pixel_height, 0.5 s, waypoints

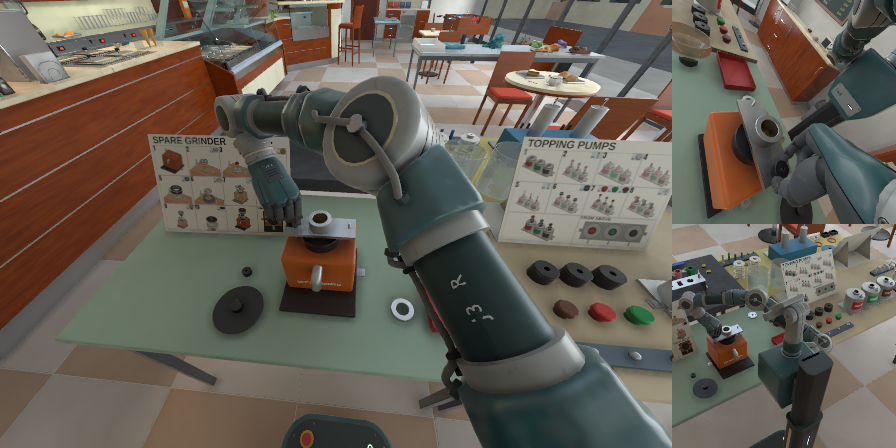R -101 355 358, 1 100 0, 59 -1 -81, 10, tips 14 29 124, 15 64 125, 7 45 63, -10 43 56, -22 42 51. Base. Head 6 46. Camera 556, 0 72 69, 100 0 0

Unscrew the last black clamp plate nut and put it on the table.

R290218201500558500504t500497500i500503500m500500500r500499500l500500500 B500500500
